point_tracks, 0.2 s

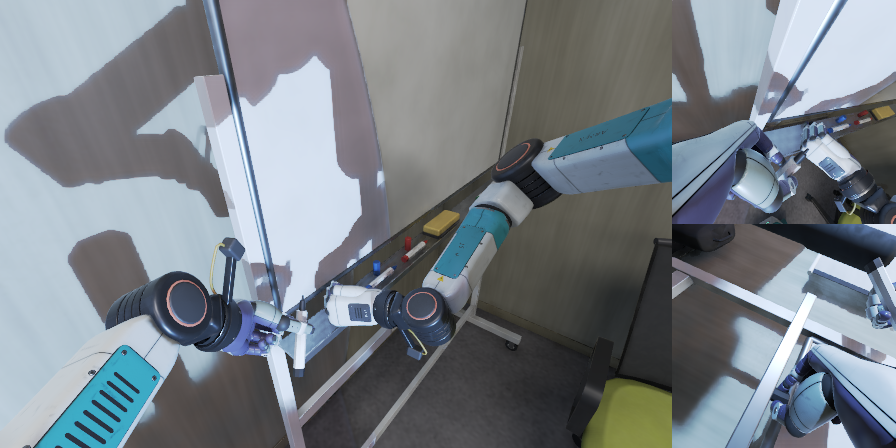R 2 155 656, -24 -14 96, -96 19 -22, 0, tips 15 36 121, 17 62 122, 7 32 72, -8 28 66, -17 30 57. L -51 160 480, 87 34 36, 44 -17 -88, 0, tips 15 -37 121, 16 -59 122, 7 -33 70, -8 -28 64, -17 -31 57. Camera 1419, -7 -88 -47
0: (352.8, 321.0, 0.541)
1: (340.3, 294.8, 0.658)
2: (331.3, 297.1, 0.654)
3: (0.015, 0.036, 0.121)
4: (0.017, 0.062, 0.122)
5: (0.007, 0.032, 0.072)
6: (-0.008, 0.028, 0.066)
7: (-0.017, 0.030, 0.057)
10: (224.8, 308.1, 0.436)
11: (304.2, 327.1, 0.471)
12: (299.8, 325.5, 0.488)
13: (0.015, -0.037, 0.121)
14: (0.016, -0.059, 0.122)
15: (0.007, -0.033, 0.070)
16: (-0.008, -0.028, 0.064)
17: (-0.017, -0.031, 0.057)

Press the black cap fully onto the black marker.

0: (353.1, 318.0, 0.534)
1: (340.7, 292.0, 0.651)
2: (331.3, 294.3, 0.647)
3: (0.017, 0.053, 0.115)
4: (0.018, 0.048, 0.118)
5: (0.007, 0.032, 0.071)
6: (-0.009, 0.029, 0.064)
7: (-0.016, 0.030, 0.058)
10: (224.8, 308.0, 0.436)
11: (304.2, 327.1, 0.471)
12: (299.8, 325.5, 0.488)
13: (0.017, -0.053, 0.115)
14: (0.018, -0.045, 0.117)
16: (-0.008, -0.028, 0.063)
17: (-0.017, -0.031, 0.058)
